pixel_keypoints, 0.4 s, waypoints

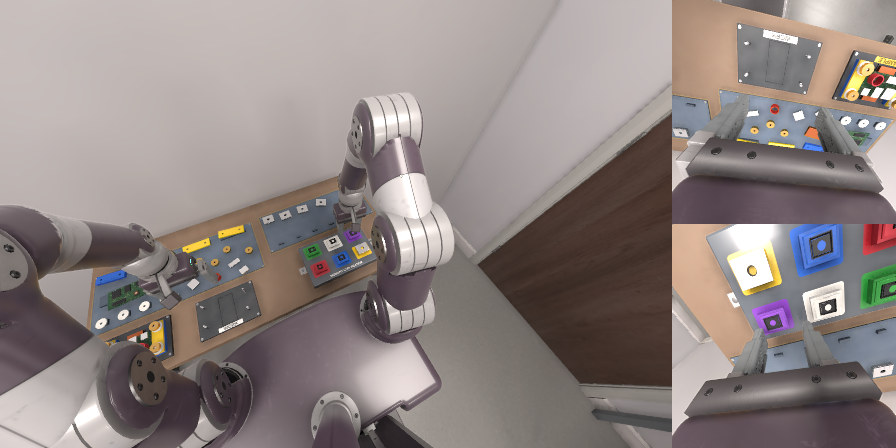R 43 11 798, 1 55 84, -95 27 -17, 50. L -366 160 587, -1 55 84, -90 36 -24, 94. Base. Camera 743, 0 -55 -84

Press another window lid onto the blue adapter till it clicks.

R485431623496463602478464615 L328565501333606501379578501 B500500500
